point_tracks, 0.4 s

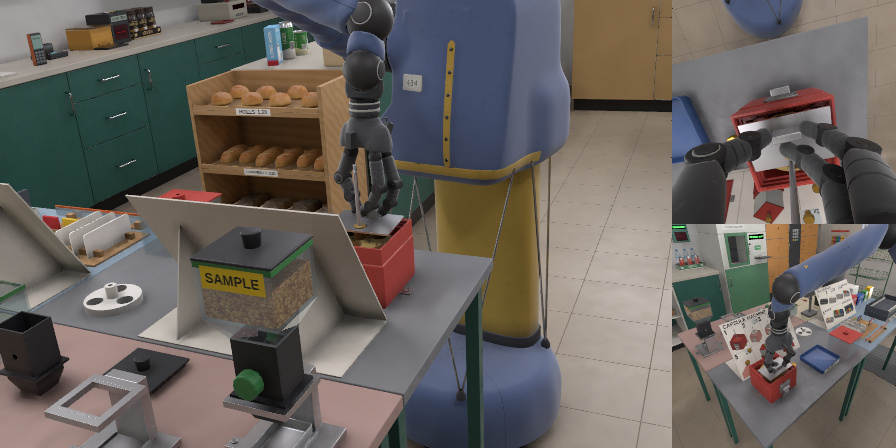R 61 -38 1445, 3 95 31, 74 19 -64, 21, tips 0 -27 176, 15 28 178, -15 5 176. Base. Camera 654, -9 -93 -36
0: (364.4, 144.3, 1.408)
1: (357.8, 202.2, 1.458)
2: (373.6, 205.7, 1.432)
3: (0.000, -0.027, 0.176)
4: (0.015, 0.028, 0.178)
5: (-0.015, 0.005, 0.176)
base: (0.000, 0.000, 0.000)

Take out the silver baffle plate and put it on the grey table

0: (361.6, 107.2, 1.381)
1: (358.1, 168.0, 1.427)
2: (367.9, 169.8, 1.411)
3: (0.000, -0.014, 0.172)
4: (0.015, 0.015, 0.174)
5: (-0.015, 0.000, 0.174)
